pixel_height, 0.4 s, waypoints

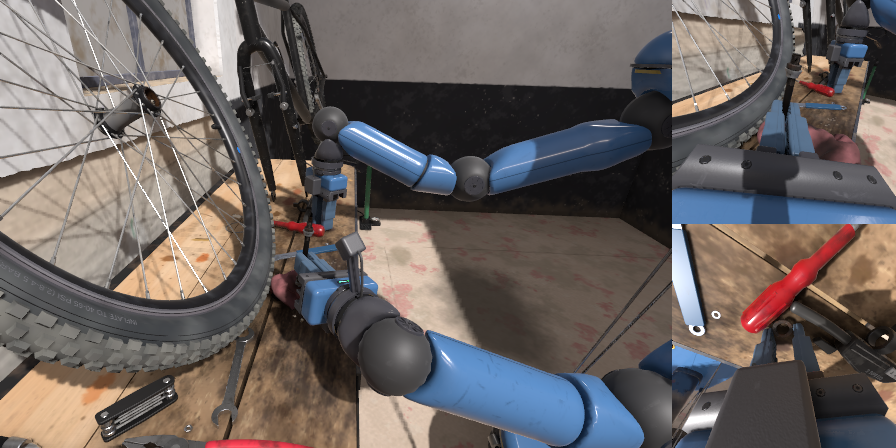R -22 355 798, -6 100 0, -63 -4 78, 24. L -37 289 490, -47 4 88, 87 17 46, 7. Camera 373, 1 41 91, 100 -3 0

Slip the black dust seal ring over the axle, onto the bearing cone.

R323211050500500526498 L306262085500500500493
